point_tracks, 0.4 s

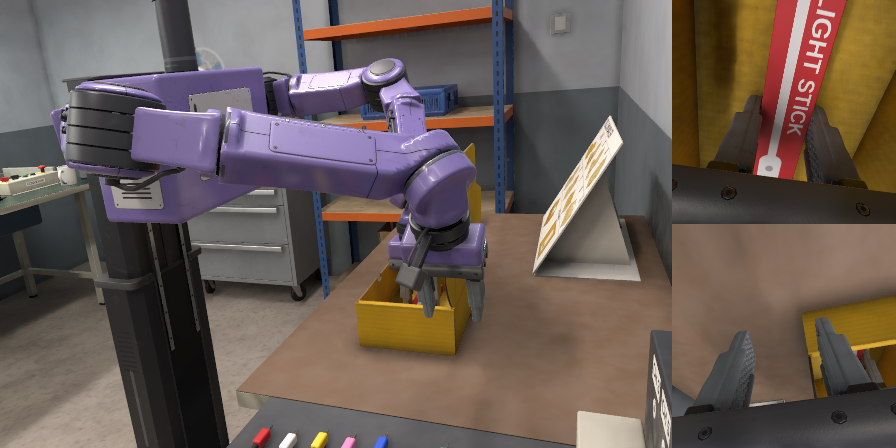R 153 107 729, 23 78 58, -92 -2 40, 52. L 151 143 985, 9 96 27, 93 2 -37, 37. Base. Camera 443, -9 -96 -27
0: (441.0, 234.2, 0.659)
1: (480.2, 307.1, 0.715)
2: (425.2, 302.8, 0.743)
10: (416.9, 239.3, 0.952)
11: (436.5, 305.0, 0.974)
12: (404.7, 302.7, 0.996)
base: (0.000, 0.000, 0.000)

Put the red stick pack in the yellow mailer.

0: (440.9, 234.1, 0.659)
1: (480.1, 307.0, 0.715)
2: (425.2, 302.7, 0.743)
10: (416.6, 242.4, 0.954)
11: (435.8, 307.8, 0.976)
12: (405.3, 305.7, 0.997)
